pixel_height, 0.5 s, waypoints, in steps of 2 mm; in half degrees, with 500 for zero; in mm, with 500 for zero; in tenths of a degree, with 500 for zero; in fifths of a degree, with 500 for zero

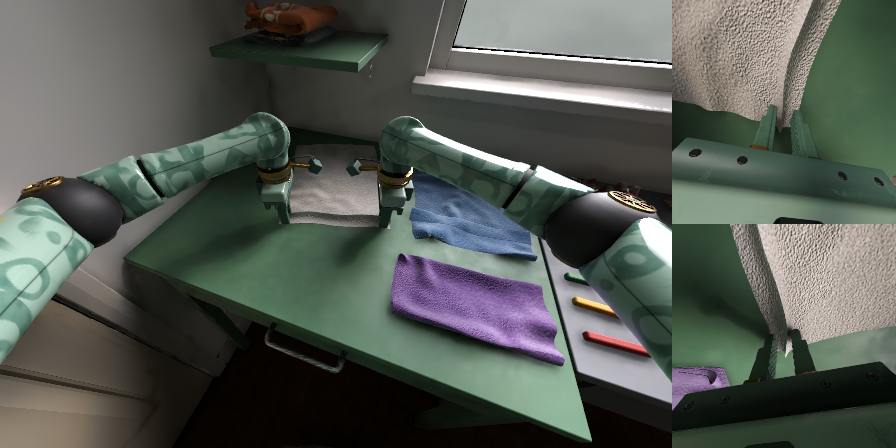R 117 425 400, -1 100 1, 7 -1 100, 20. L -125 425 414, 1 100 0, -1 0 -100, 19. Base. Head 5 48. Camera 1198, 0 74 67, 100 0 0

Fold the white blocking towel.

R382218385500500500493 L285214385500500500493 B500500500
